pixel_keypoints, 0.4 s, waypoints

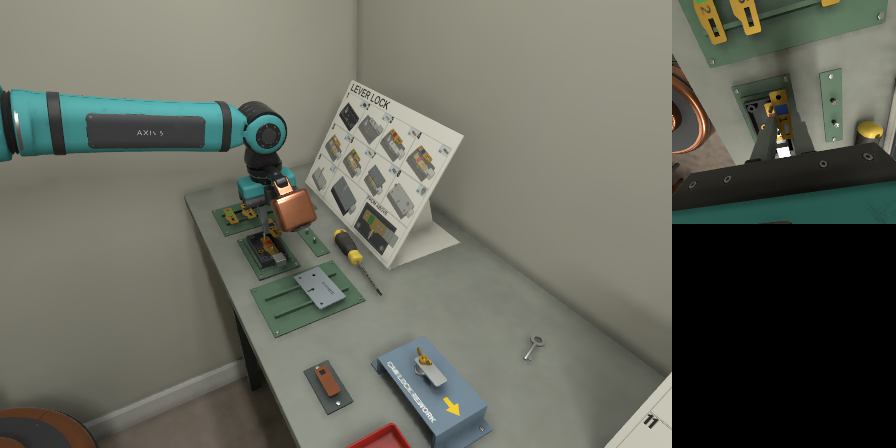R -139 3 910, 2 82 58, 88 -29 38, 21. Camera 574, -2 -82 -57

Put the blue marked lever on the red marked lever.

R425441478427516483436512474
